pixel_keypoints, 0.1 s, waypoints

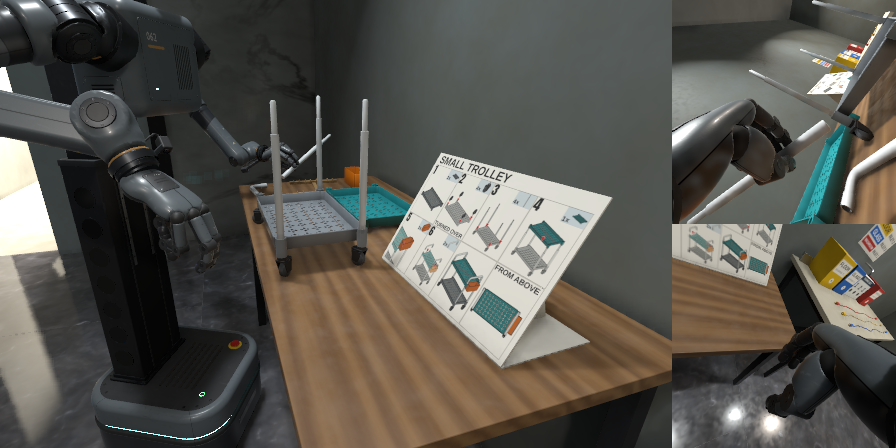R -225 49 558, -1 94 35, 90 16 -40, 50, tips 17 13 123, 27 80 125, 6 80 125, -13 40 66. L -159 -215 1363, 82 58 -2, -32 49 81, 10, tips 16 -34 123, 25 -60 125, 6 -61 124, -14 -42 56. Base. Camera 413, 0 -94 -35

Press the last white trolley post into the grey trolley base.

R342432499337540497369553501t500500500i500500500m500500500r500501499 L428387493454414481453410487t506467485i498519492m500515492r500500500 B500500500
